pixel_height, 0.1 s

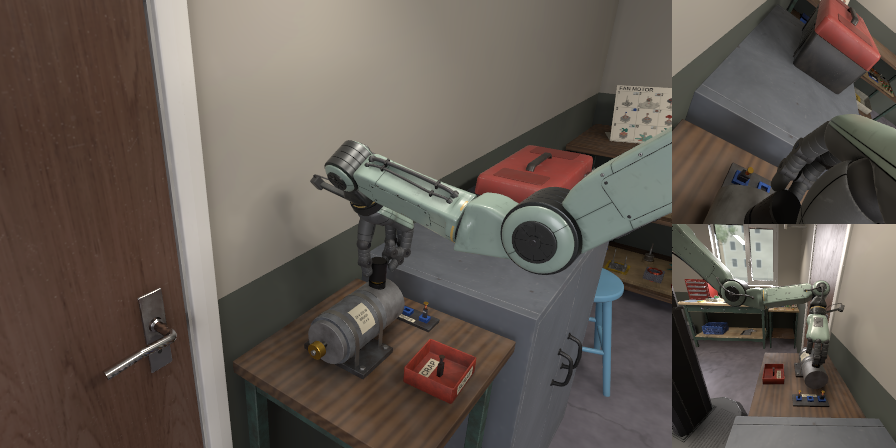R 93 513 923, -6 100 -6, 75 8 65, 42, tips 19 25 148, 31 86 150, 8 87 150, -13 48 79. Camera 673, 0 41 91, 100 -1 0

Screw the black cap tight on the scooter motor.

R378263160496467504501t500500500i500500500m500499500r500500501
